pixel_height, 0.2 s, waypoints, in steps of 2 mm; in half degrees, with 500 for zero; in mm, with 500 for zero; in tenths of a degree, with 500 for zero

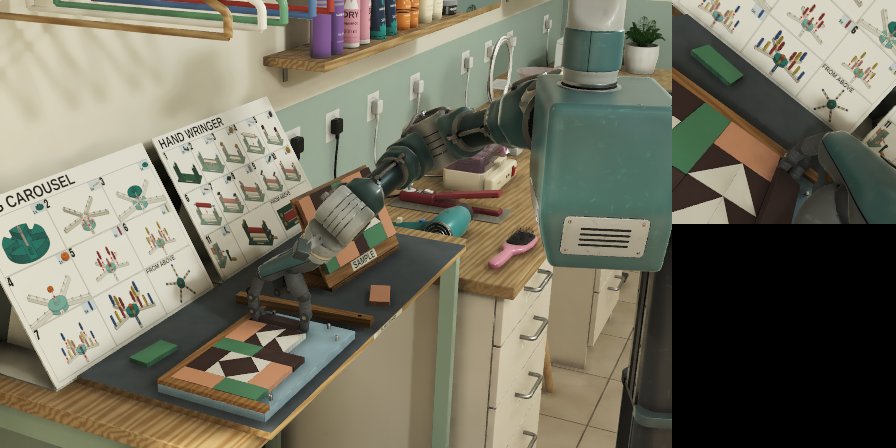R -85 686 1432, -2 100 0, -89 -2 45, 70, tips 15 2 124, 23 86 126, 6 86 125, -10 43 56, -22 42 51. Base. Camera 1609, 0 34 94, 100 -1 0

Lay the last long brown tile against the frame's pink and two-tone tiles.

R281319461500500500503t501498500i500501500m500502500r500500500l500500500 B500500500
